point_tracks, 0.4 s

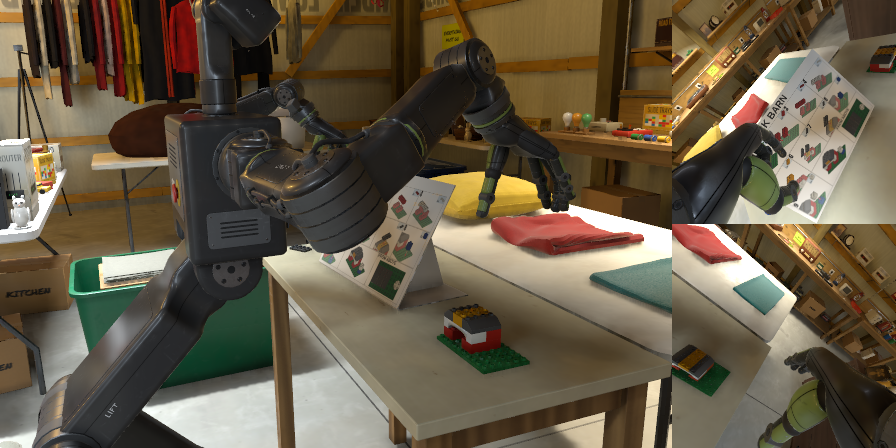R 266 -27 880, 3 97 23, 94 -10 34, 96, tips 15 -12 123, 21 106 124, 4 106 125, -13 107 122, -28 104 102. L -7 -136 1532, 3 97 23, -100 3 4, 23, tips 16 -21 122, 16 -73 123, 6 -45 62, -10 -43 56, -22 -42 51. Base. Camera 496, -3 -97 -23
0: (520.2, 121.8, 0.853)
1: (482.6, 208.5, 0.861)
2: (548.9, 201.1, 0.900)
3: (0.015, -0.012, 0.123)
4: (0.021, 0.106, 0.124)
5: (0.004, 0.106, 0.125)
6: (-0.013, 0.107, 0.122)
7: (-0.028, 0.104, 0.102)
10: (330.6, 122.0, 1.504)
11: (323.8, 169.9, 1.533)
12: (340.8, 169.4, 1.531)
13: (0.016, -0.021, 0.122)
14: (0.016, -0.073, 0.123)
15: (0.006, -0.045, 0.062)
16: (-0.010, -0.043, 0.056)
17: (-0.022, -0.042, 0.051)
base: (0.000, 0.000, 0.000)

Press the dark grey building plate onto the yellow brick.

0: (519.1, 121.2, 0.853)
1: (481.7, 208.0, 0.861)
2: (548.0, 200.5, 0.900)
10: (330.2, 122.0, 1.505)
11: (323.4, 169.9, 1.533)
12: (340.4, 169.4, 1.531)
15: (0.006, -0.045, 0.063)
17: (-0.021, -0.041, 0.051)
base: (-0.004, 0.074, 0.188)
